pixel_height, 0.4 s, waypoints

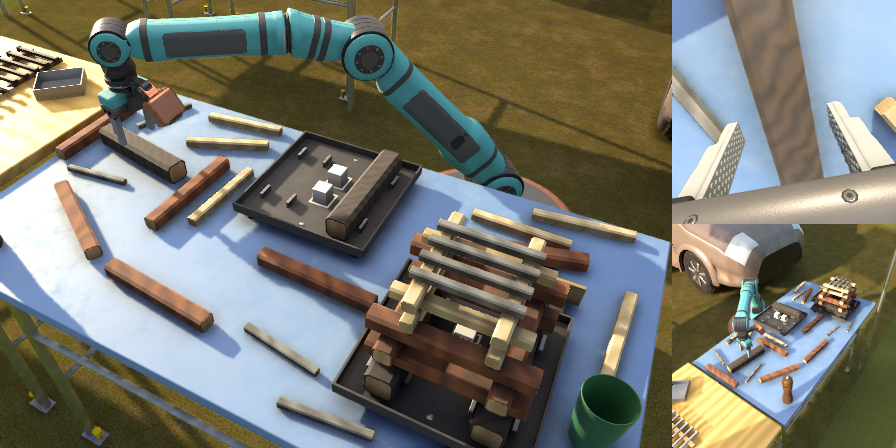R -478 765 1155, 0 100 0, 61 0 79, 70. Base. Camera 849, 0 68 74, 100 1 0

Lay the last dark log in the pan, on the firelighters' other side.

R141151023500501500500 B500500500
